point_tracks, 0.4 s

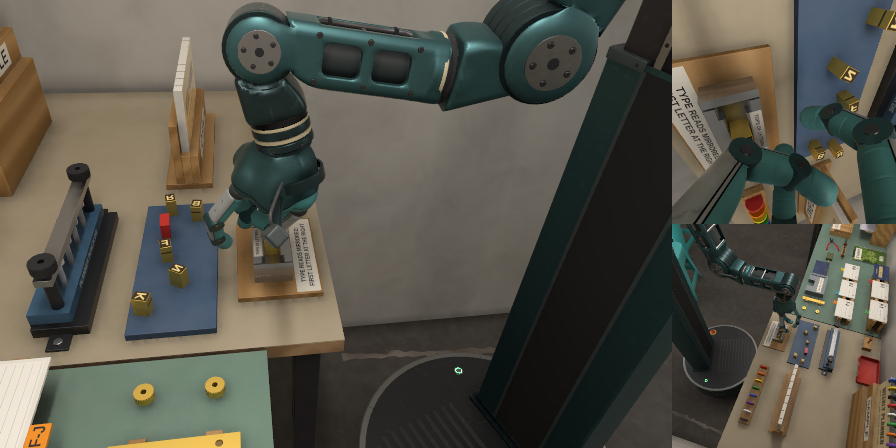R -111 13 648, -42 59 69, -80 -60 3, 35, tips 0 29 106, 21 12 153, -21 12 153. Base. Camera 487, 6 -78 -62
0: (277.9, 168.5, 0.565)
1: (261.5, 247.1, 0.647)
2: (225.9, 220.1, 0.648)
3: (0.000, 0.029, 0.106)
4: (0.021, 0.012, 0.153)
5: (-0.021, 0.012, 0.153)
base: (0.000, 0.000, 0.000)

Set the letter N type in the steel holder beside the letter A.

0: (252.9, 154.7, 0.584)
1: (237.8, 241.5, 0.653)
2: (194.0, 234.0, 0.625)
4: (0.021, 0.011, 0.153)
5: (-0.021, 0.011, 0.153)
